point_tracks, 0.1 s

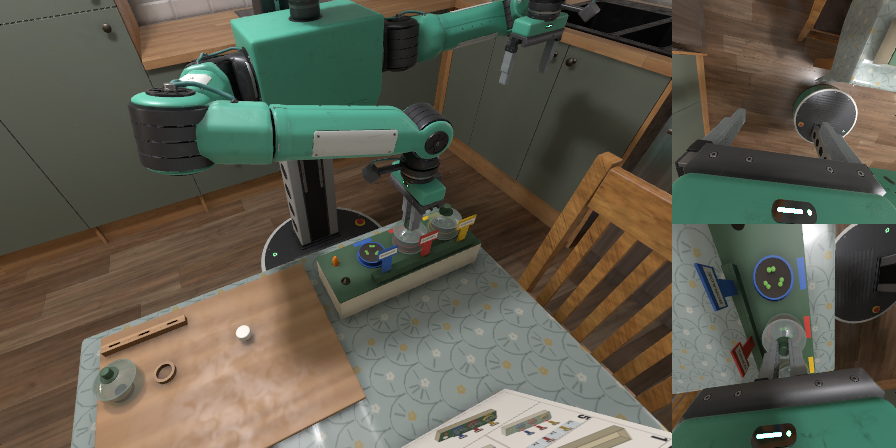R 155 -7 701, 5 70 71, -40 -64 66, 14. L 454 -365 818, 7 70 71, -91 34 -25, 110. Camera 635, -6 -70 -71
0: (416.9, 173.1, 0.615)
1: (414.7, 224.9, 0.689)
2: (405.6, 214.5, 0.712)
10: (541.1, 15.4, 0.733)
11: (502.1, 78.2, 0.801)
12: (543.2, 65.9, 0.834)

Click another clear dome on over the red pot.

0: (416.3, 176.0, 0.620)
1: (412.4, 225.0, 0.699)
2: (407.1, 218.9, 0.712)
10: (540.9, 15.3, 0.733)
11: (501.9, 78.1, 0.801)
12: (543.1, 65.7, 0.834)
